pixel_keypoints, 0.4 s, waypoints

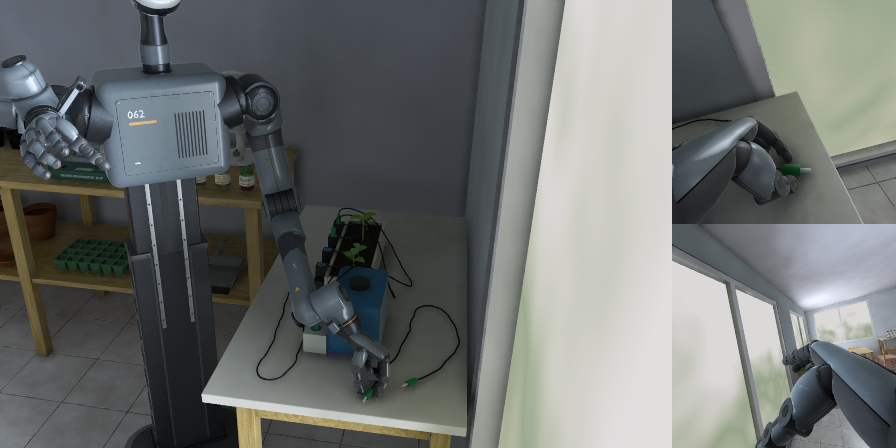R -409 -103 1050, 75 63 -20, -24 -2 -97, 96, tips 17 -13 122, 29 106 123, 6 107 125, -18 107 121. L 76 377 1497, -9 99 7, -100 -9 -4, 9, tips 17 -29 124, 25 -64 124, 6 -44 75, -13 -40 67. Base. Camera 997, 1 -90 -43

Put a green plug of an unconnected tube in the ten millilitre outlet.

R197337500 L537668500528744500536744500t500495500i500504500m500500500r500500500 B500500500
